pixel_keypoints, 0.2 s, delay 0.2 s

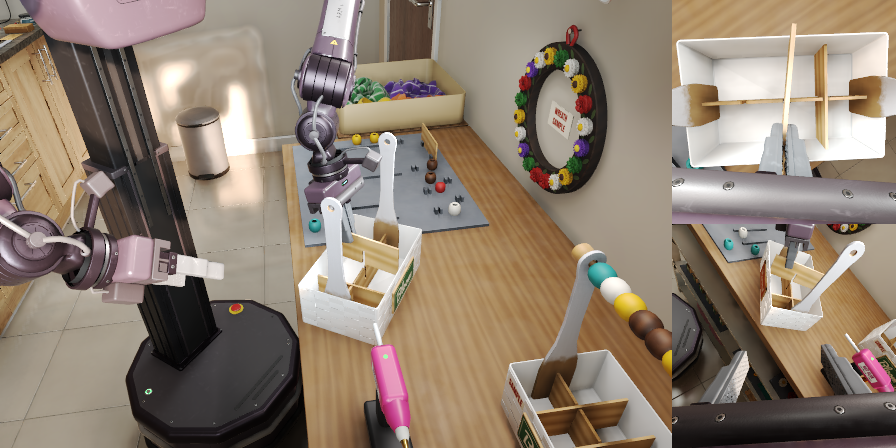R -188 67 647, 63 20 75, 78 -18 -60, 74. L 23 19 894, 25 86 44, -54 50 -67, 3. Base. Camera 656, -5 -82 -57

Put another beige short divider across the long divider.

L494443505509532510513524507 B500500500
